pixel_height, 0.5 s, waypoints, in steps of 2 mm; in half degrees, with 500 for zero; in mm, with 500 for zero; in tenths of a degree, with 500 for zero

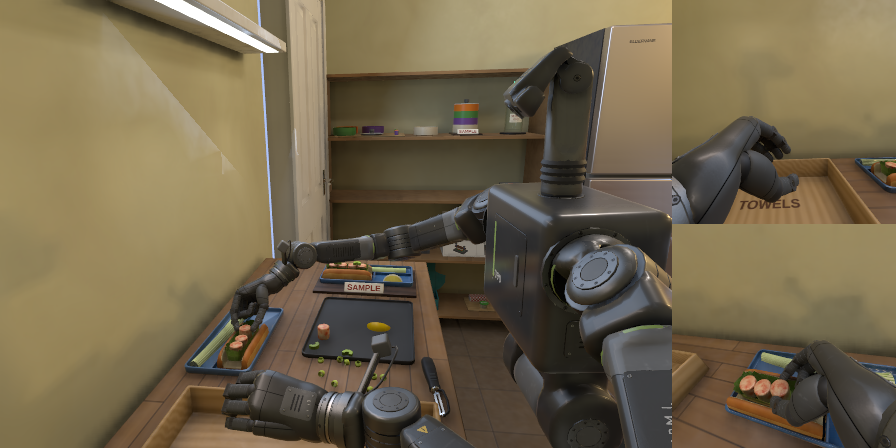R -221 480 887, -9 71 -69, -99 0 14, 13, tips 15 27 124, 15 66 125, 7 44 66, -10 42 59, -22 40 53. L -126 401 525, -55 57 61, 80 58 18, 29, tips 15 -25 125, 21 -69 126, 4 -69 125, -12 -70 121, -27 -72 109. Base. Camera 1404, 0 26 97, 100 2 0

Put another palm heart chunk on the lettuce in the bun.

R246314476500498501508t500494500i500507500m500500501r500499501l500500501 L254397501500500500501t500500500i500500500m500500500r500501500l500500500
